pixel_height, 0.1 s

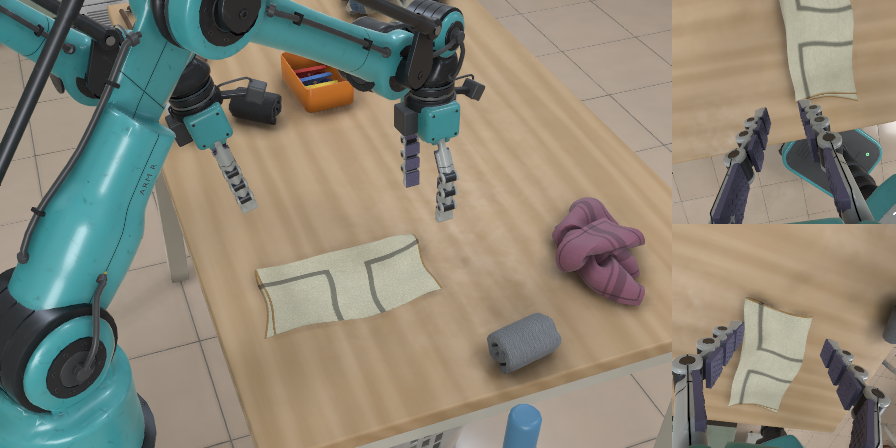R 124 806 1010, 3 100 -8, 40 -8 -91, 87. L -142 788 999, 29 96 3, 35 -8 -93, 34. Camera 937, -1 65 76, 100 1 0

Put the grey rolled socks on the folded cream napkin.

R458224129503494501510 L227183159499500511500
